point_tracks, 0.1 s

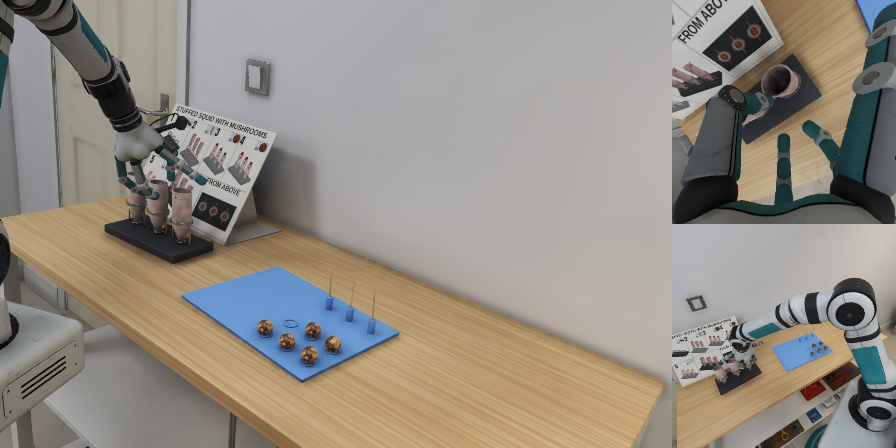R -383 -85 1254, 21 76 62, -59 60 -54, 50, tips 0 -33 147, 112 -36 130, 19 27 146, -19 26 147, -112 -36 130. Base. Camera 1372, 11 -94 -34
0: (134.0, 136.1, 1.180)
1: (169.3, 174.4, 1.273)
2: (144.9, 192.7, 1.235)
3: (0.000, -0.033, 0.147)
4: (0.112, -0.036, 0.130)
5: (0.019, 0.027, 0.146)
6: (-0.019, 0.026, 0.147)
7: (-0.112, -0.036, 0.130)
base: (0.000, 0.000, 0.000)

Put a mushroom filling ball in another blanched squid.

0: (143.0, 147.1, 1.147)
1: (179.5, 186.2, 1.238)
2: (153.9, 205.1, 1.201)
4: (0.113, -0.036, 0.130)
5: (0.020, 0.027, 0.147)
6: (-0.019, 0.027, 0.147)
7: (-0.113, -0.037, 0.129)
